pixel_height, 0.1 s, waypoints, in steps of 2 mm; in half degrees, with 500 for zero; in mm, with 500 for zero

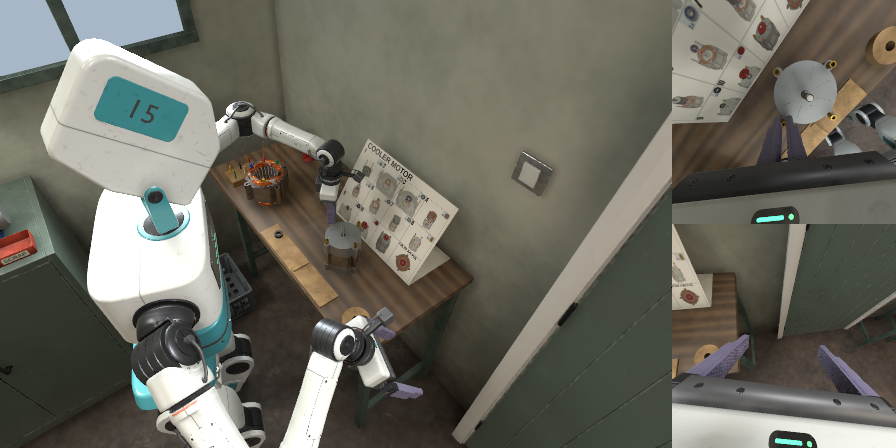R 145 869 390, 58 79 19, 32 0 -95, 128. L -12 960 912, 1 100 0, -15 0 -99, 9. Camera 1891, 0 73 68, 100 0 0

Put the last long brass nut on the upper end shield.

R400362511 L331217465501555500491
